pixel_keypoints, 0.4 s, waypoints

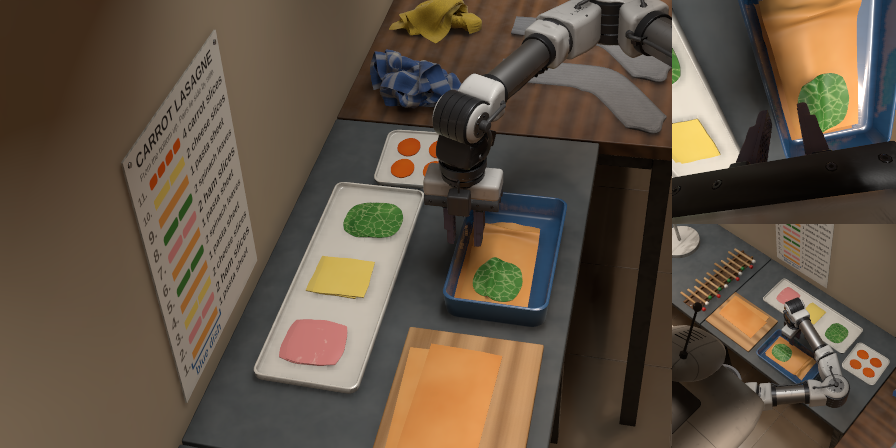R 199 18 1660, 10 75 65, 96 10 -27, 30. Base. Camera 1980, -9 -76 -64

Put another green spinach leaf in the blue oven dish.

R543367556534454553563457554
